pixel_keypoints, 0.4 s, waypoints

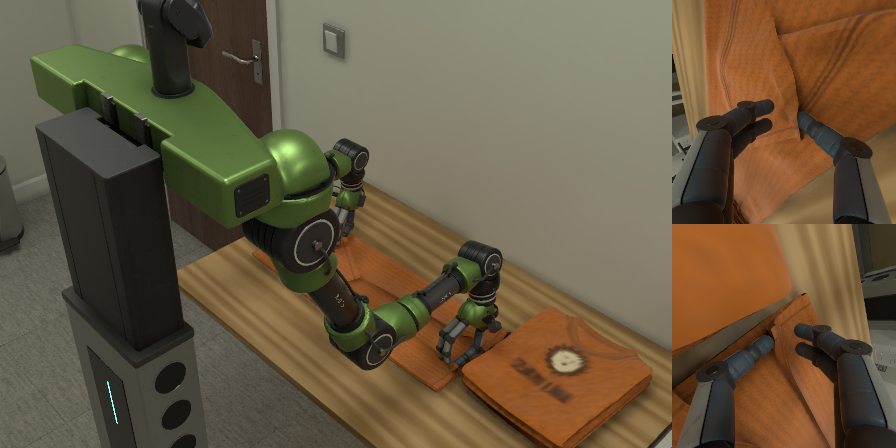R 261 300 1814, -47 88 9, -77 -36 -53, 22, tips 0 -20 145, 12 19 146, -12 19 146. L 6 41 2176, -27 96 8, 41 4 91, 23, tips 0 21 145, 12 -19 146, -12 -20 146. Base. Camera 2109, 0 -82 -58

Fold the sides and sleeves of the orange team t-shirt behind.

R647617502627689504616684506t500500500i500500500m500500500 L518448502509513502504513506t500500500i500500500m500500500 B500500500
